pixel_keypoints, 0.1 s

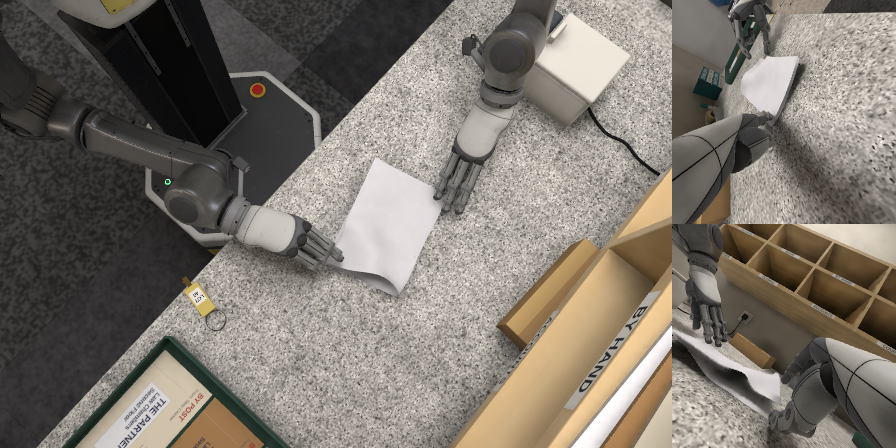R -18 48 925, 65 45 62, 63 13 -76, 26, tips 14 20 134, 16 79 136, 7 47 80, -11 44 71. L 260 -119 991, 38 30 88, 60 -80 1, 39, tips 31 -105 101, 29 -155 105, 5 -166 110, -19 -157 105. Camera 953, -1 -23 -97

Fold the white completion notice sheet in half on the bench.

R440496505481539507500548503t500500500i500501500m500500501r500500500 L632355500652382500634417500t500501501i501501501r500500500
